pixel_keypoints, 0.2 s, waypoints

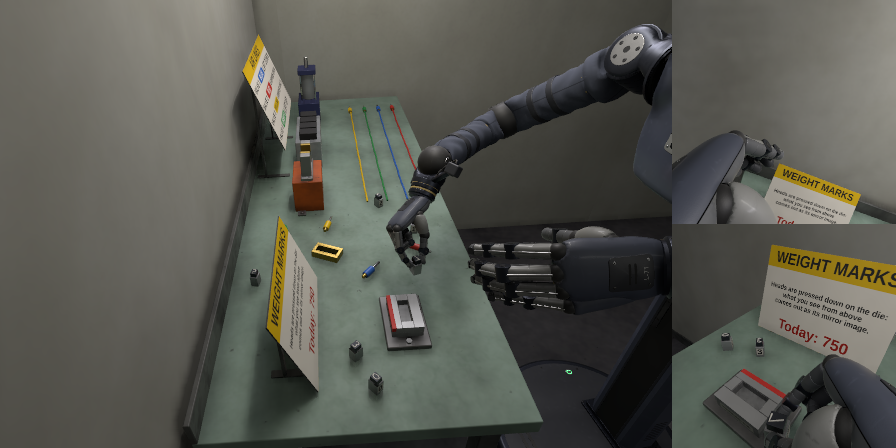R 170 77 902, 24 97 6, -94 24 -25, 5, tips 16 33 124, 16 61 125, 7 45 63, -10 43 56, -22 42 51. L 212 24 494, -42 -10 90, 90 -19 40, 96, tips 15 12 123, 21 -106 124, 4 -106 125, -13 -107 122, -28 -104 102. Base. Camera 714, -4 -80 -60

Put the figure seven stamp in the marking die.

R570469495582551490573554495t501510497i501491497m500500500r499500500l500500500 L783558500
